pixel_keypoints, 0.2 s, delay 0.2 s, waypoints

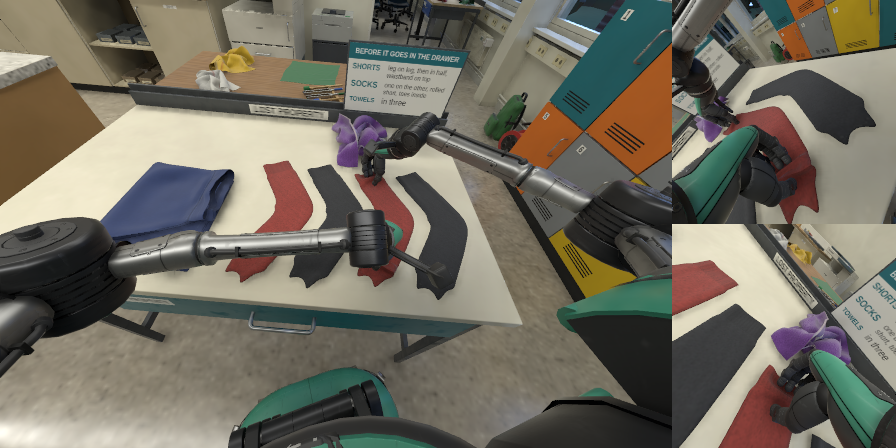R 105 -139 664, -6 62 78, -41 -73 55, 26, tips 15 25 125, 21 66 125, 4 66 125, -13 65 121, -27 66 109. L 97 77 493, -5 62 79, -52 65 -55, 20, tips 15 -29 125, 21 -63 126, 4 -64 125, -13 -63 122, -28 -66 109. Base. Head -17 41. Camera 1226, 6 -62 -79

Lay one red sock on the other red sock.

R542377504537437507531426500t500506499i500496500m500496500r500495500l500495500 L557500514540557516545542505t501496499i500506500m500505500r500506499l500503500 B500500500
